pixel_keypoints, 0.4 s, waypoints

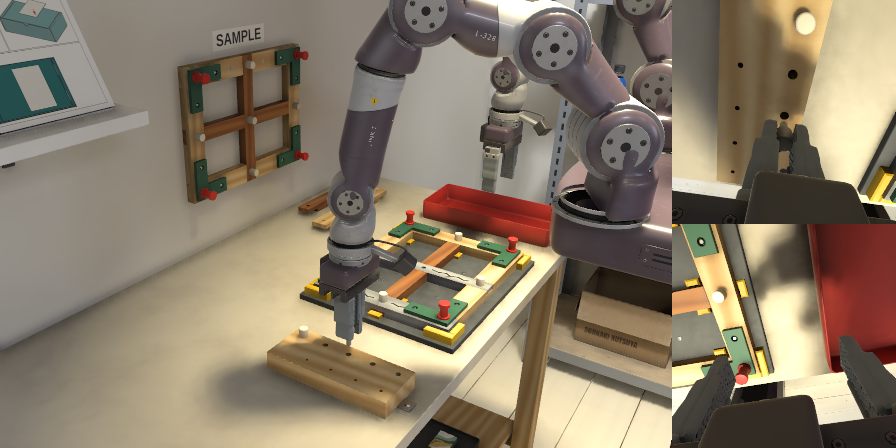R 349 -97 1470, -1 92 40, 56 -33 76, 94. L 20 162 1069, -1 92 40, 57 -33 76, 14. Base. Camera 647, 2 -91 -40

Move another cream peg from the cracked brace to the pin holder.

R666350500 L514560505516658500509666510 B500500500
